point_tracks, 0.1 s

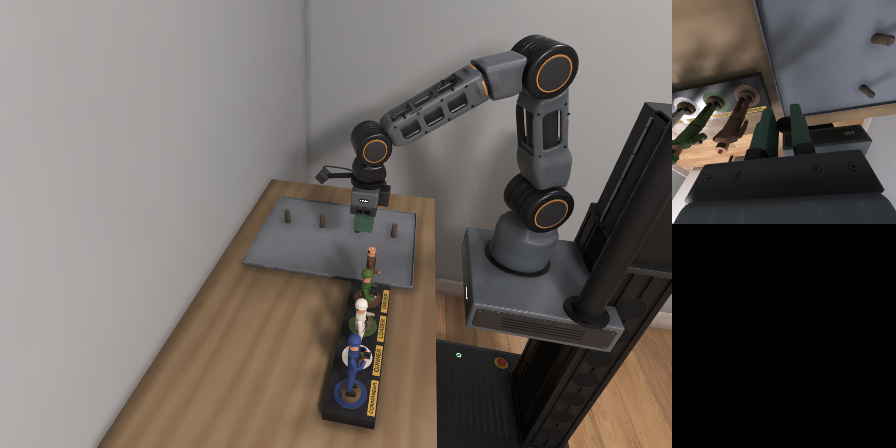R 62 -3 905, -3 81 59, 20 -57 80, 18. Base. Camera 683, 3 -81 -58
0: (367.3, 173.4, 0.835)
1: (362.0, 226.5, 0.890)
2: (364.5, 216.6, 0.921)
base: (0.000, 0.000, 0.000)

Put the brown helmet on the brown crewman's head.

0: (369.5, 172.9, 0.785)
1: (364.5, 226.8, 0.847)
2: (365.9, 221.3, 0.863)
